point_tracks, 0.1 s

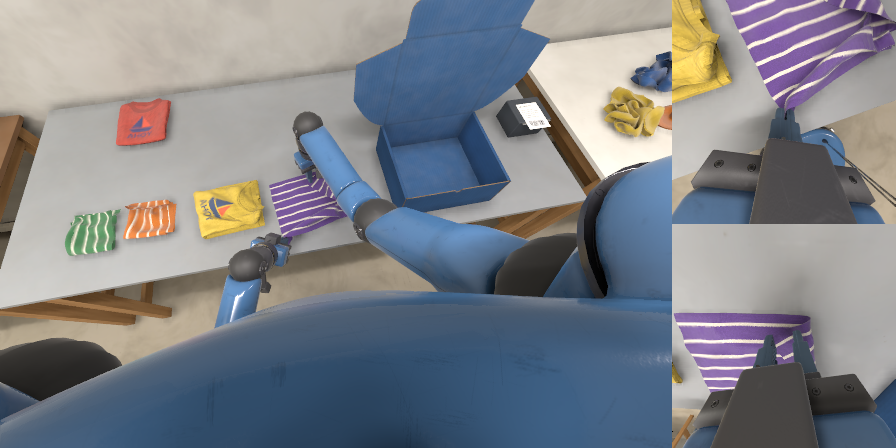R -73 -161 906, 0 40 92, 86 -47 21, 26. L -158 57 811, 16 -16 97, 96 26 -11, 2. Base. Camera 1594, 0 -40 -92
0: (310.3, 151.6, 0.795)
1: (307.1, 177.7, 0.901)
2: (319.3, 171.7, 0.910)
10: (265.8, 252.8, 0.694)
11: (285.5, 243.0, 0.810)
12: (278.7, 241.1, 0.812)
base: (0.000, 0.000, 0.000)

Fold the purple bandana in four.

0: (310.1, 154.6, 0.800)
1: (306.9, 180.1, 0.906)
2: (319.0, 174.1, 0.915)
10: (265.7, 252.7, 0.694)
11: (285.7, 243.0, 0.809)
12: (278.5, 241.0, 0.812)
